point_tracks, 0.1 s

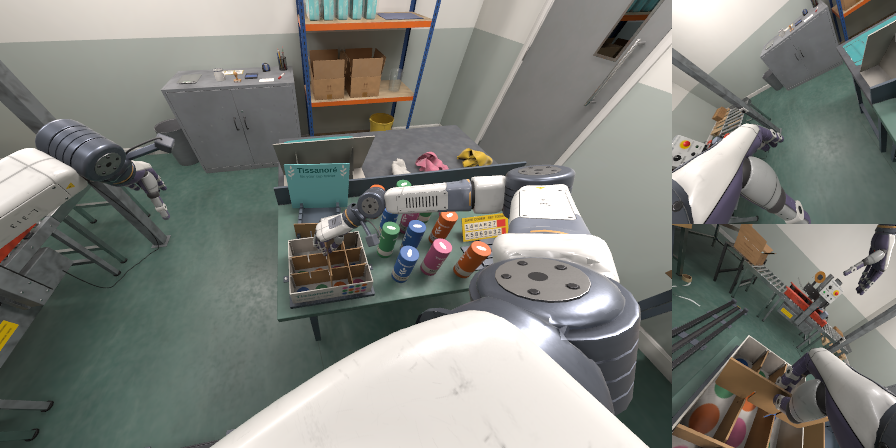R -28 81 698, -12 63 76, -99 2 -17, 0, tips 15 38 124, 24 52 126, 7 53 125, -10 43 56, -22 42 51. L -433 -59 558, 0 65 76, 53 64 -55, 96, tips 15 12 123, 21 -106 124, 4 -106 125, -13 -107 122, -28 -104 102. Base. Camera 736, 0 -65 -76
0: (329.9, 224.9, 0.606)
1: (329.2, 249.0, 0.699)
2: (322.8, 249.2, 0.696)
3: (0.015, 0.038, 0.124)
4: (0.024, 0.052, 0.126)
5: (0.007, 0.053, 0.125)
6: (-0.010, 0.043, 0.056)
7: (-0.022, 0.042, 0.051)
10: (127.4, 157.1, 0.467)
11: (163.9, 213.6, 0.527)
12: (158.9, 186.3, 0.590)
13: (0.015, 0.012, 0.123)
14: (0.021, -0.106, 0.124)
15: (0.004, -0.106, 0.125)
16: (-0.013, -0.107, 0.122)
17: (-0.028, -0.104, 0.102)
base: (0.000, 0.000, 0.000)

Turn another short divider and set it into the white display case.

0: (330.2, 225.6, 0.608)
1: (329.6, 249.5, 0.701)
2: (323.2, 249.8, 0.698)
3: (0.016, 0.047, 0.121)
4: (0.023, 0.047, 0.124)
5: (0.006, 0.050, 0.123)
6: (-0.010, 0.043, 0.055)
7: (-0.021, 0.041, 0.051)
10: (127.6, 157.1, 0.468)
11: (164.0, 213.6, 0.527)
12: (159.1, 186.3, 0.591)
